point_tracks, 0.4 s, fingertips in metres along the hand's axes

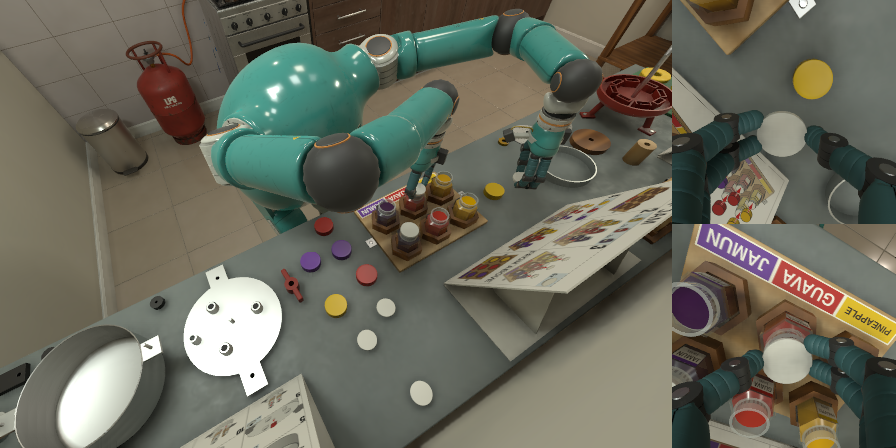R 196 -89 742, 5 57 82, 51 -72 46, 32, tips 0 -24 145, 12 24 146, -12 27 146. L 449 -116 731, 9 59 80, 20 -80 57, 32, tips 0 25 145, 12 -24 146, -12 -25 146. Base. Camera 1464, -6 -57 -82
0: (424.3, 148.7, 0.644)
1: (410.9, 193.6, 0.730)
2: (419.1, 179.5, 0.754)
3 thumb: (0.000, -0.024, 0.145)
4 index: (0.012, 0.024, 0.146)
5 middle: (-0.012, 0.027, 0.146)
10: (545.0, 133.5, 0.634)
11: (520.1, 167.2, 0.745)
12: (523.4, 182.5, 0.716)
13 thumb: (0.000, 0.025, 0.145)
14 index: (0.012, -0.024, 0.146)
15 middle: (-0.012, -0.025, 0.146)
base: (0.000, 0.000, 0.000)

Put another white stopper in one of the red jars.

0: (423.9, 150.7, 0.649)
1: (411.8, 193.0, 0.739)
2: (417.7, 183.0, 0.756)
3 thumb: (0.000, -0.008, 0.139)
4 index: (0.012, 0.011, 0.142)
5 middle: (-0.012, 0.012, 0.142)
10: (545.0, 133.5, 0.634)
11: (520.5, 169.3, 0.741)
12: (522.9, 180.3, 0.720)
13 thumb: (0.000, 0.007, 0.139)
14 index: (0.012, -0.011, 0.142)
15 middle: (-0.012, -0.012, 0.142)
